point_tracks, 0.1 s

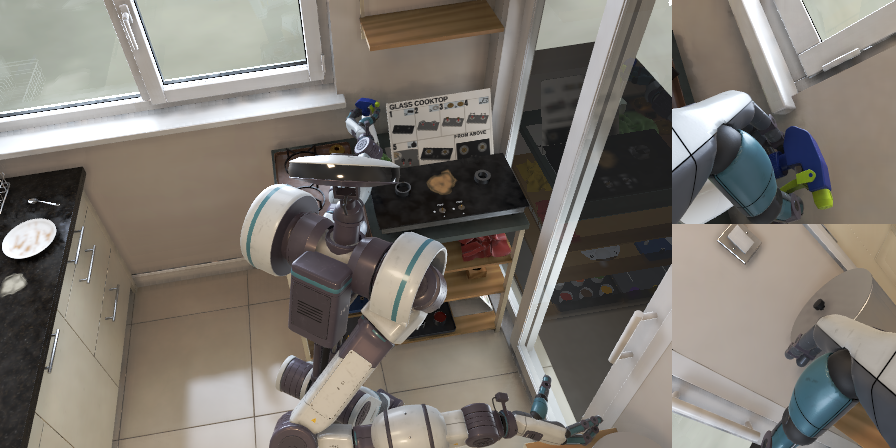R 583 442 1441, 73 -43 54, 67 59 -44, 119, tips 21 -14 152, 30 130 154, 6 130 155. L 128 -457 2345, 49 -67 56, 84 17 -52, 53, tips 20 -16 153, 30 -87 155, 6 -91 154. Base. Camera 1660, -8 -66 -74
0: (543.6, 430.6, 1.376)
1: (545.9, 380.8, 1.471)
2: (593.5, 421.5, 1.410)
3: (0.021, -0.014, 0.152)
4: (0.030, 0.130, 0.154)
5: (0.006, 0.130, 0.155)
10: (352.7, 127.3, 2.278)
11: (374.4, 110.7, 2.326)
12: (358.9, 109.4, 2.364)
13: (0.020, -0.016, 0.153)
14: (0.030, -0.087, 0.155)
15: (0.006, -0.091, 0.154)
base: (0.000, 0.000, 0.000)

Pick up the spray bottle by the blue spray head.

0: (543.7, 430.8, 1.376)
1: (546.0, 380.9, 1.471)
2: (593.6, 421.6, 1.410)
3: (0.021, -0.013, 0.152)
10: (352.5, 123.8, 2.265)
11: (372.7, 107.1, 2.317)
12: (360.3, 106.1, 2.347)
13: (0.022, -0.023, 0.153)
14: (0.030, -0.081, 0.154)
15: (0.006, -0.088, 0.153)
